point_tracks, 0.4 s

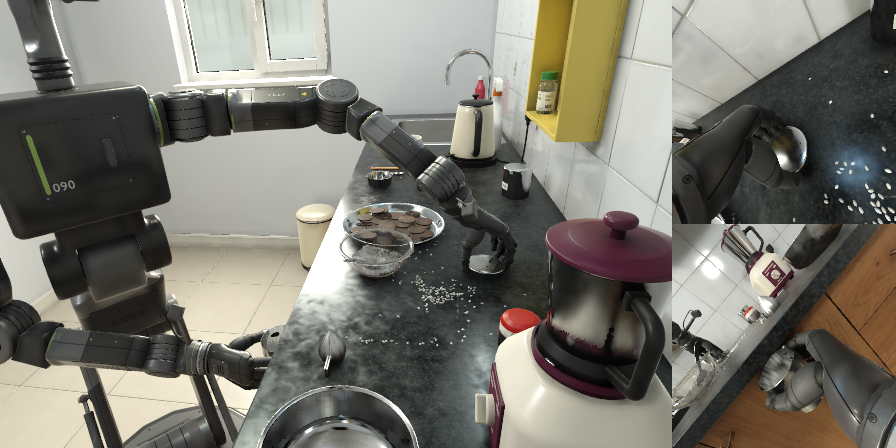R -103 233 832, 84 -20 50, 54 32 -78, 68, tips 14 6 125, 20 88 125, 4 89 125, -12 90 121, -28 89 109. L 318 85 912, 6 90 43, -99 11 -9, 72, tips 14 -2 124, 22 -89 125, 4 -89 125, -13 -82 121, -28 -84 109. Camera 1410, -6 -90 -42
0: (221.2, 366.2, 0.771)
1: (271.8, 331.8, 0.866)
2: (292.1, 356.4, 0.798)
3: (0.014, 0.006, 0.125)
4: (0.020, 0.088, 0.125)
5: (0.004, 0.089, 0.125)
6: (-0.012, 0.090, 0.121)
7: (-0.028, 0.089, 0.109)
10: (490.6, 211.8, 0.860)
11: (464.3, 265.8, 0.908)
12: (505.7, 260.8, 0.916)
13: (0.014, -0.002, 0.124)
14: (0.022, -0.089, 0.125)
15: (0.004, -0.089, 0.125)
16: (-0.013, -0.082, 0.121)
17: (-0.028, -0.084, 0.109)

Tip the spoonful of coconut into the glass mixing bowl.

0: (221.1, 366.0, 0.771)
1: (273.4, 333.5, 0.860)
2: (290.1, 353.9, 0.804)
3: (0.014, 0.028, 0.124)
4: (0.020, 0.077, 0.125)
5: (0.004, 0.083, 0.124)
6: (-0.012, 0.085, 0.121)
7: (-0.028, 0.090, 0.109)
10: (478.1, 208.3, 0.866)
11: (455.5, 261.6, 0.915)
12: (490.2, 257.7, 0.922)
13: (0.016, -0.034, 0.122)
14: (0.021, -0.071, 0.124)
15: (0.004, -0.080, 0.125)
16: (-0.013, -0.079, 0.121)
